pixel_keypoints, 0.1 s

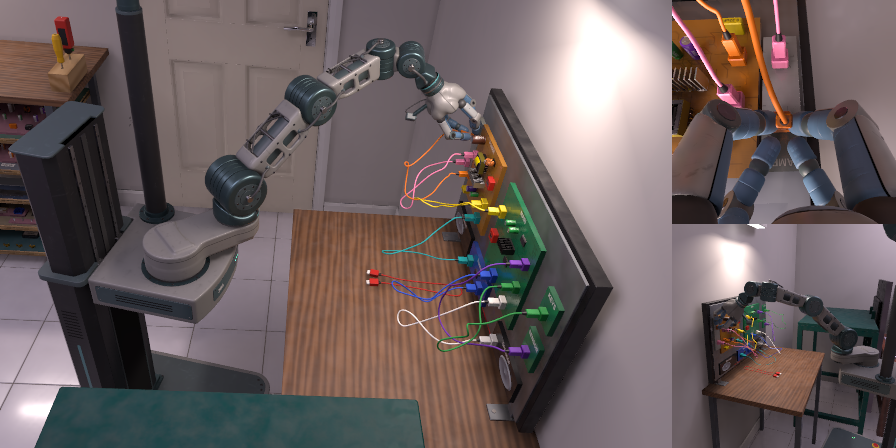R 356 -252 1509, 66 58 48, 53 -81 24, 19, tips 0 -19 156, 18 0 155, 0 18 156, -18 0 157. Base. Camera 1068, 9 -78 -62

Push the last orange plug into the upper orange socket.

R606314500628369500636349501t500516492i477500486m500520506r479500506 B500500500
